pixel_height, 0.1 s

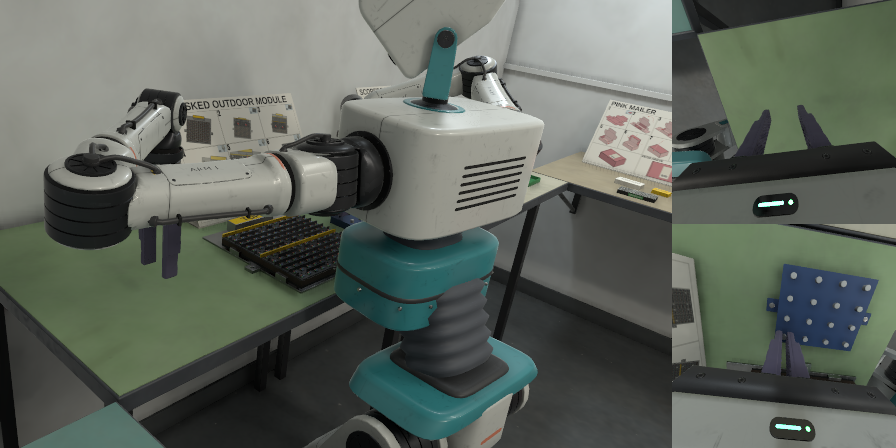R 79 512 1351, 0 100 0, 76 -1 -65, 8. L -241 460 860, 0 100 0, -77 0 64, 50. Base. Camera 551, 5 38 92, 99 -13 0

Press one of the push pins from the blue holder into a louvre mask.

R338201062500500500492 L158262091500500500500 B500500500
